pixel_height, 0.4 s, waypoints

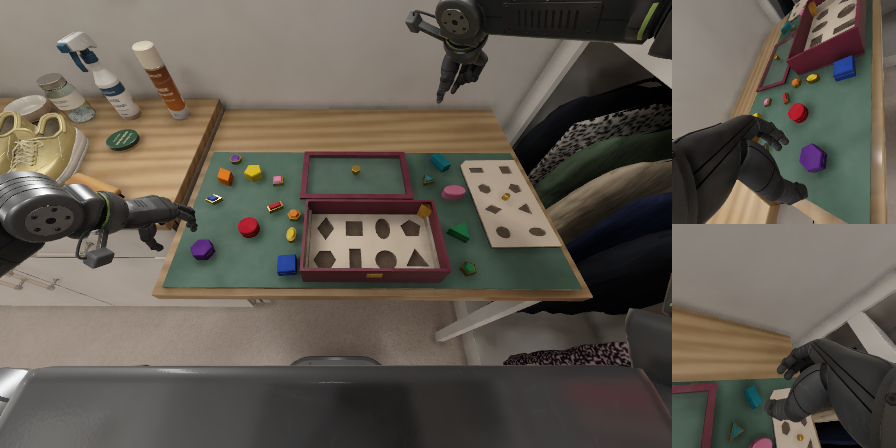R 231 297 519, 0 100 0, 64 0 77, 35, tips 13 16 105, 20 63 106, 5 64 105, -8 34 56, -18 33 50. L -318 434 250, -13 99 -1, -64 -9 -76, 54, tips 13 -6 105, 20 -73 106, 5 -73 105, -9 -34 55, -18 -33 50. Base. Head 0 57. Camera 539, 0 84 54, 100 0 0

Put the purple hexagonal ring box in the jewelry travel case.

R447141093500541500502t500499500i500501499m500501500r500500500l500500500 L191237074502533505501t500500500i500500500m500499500r500500500l500500500 B500500500
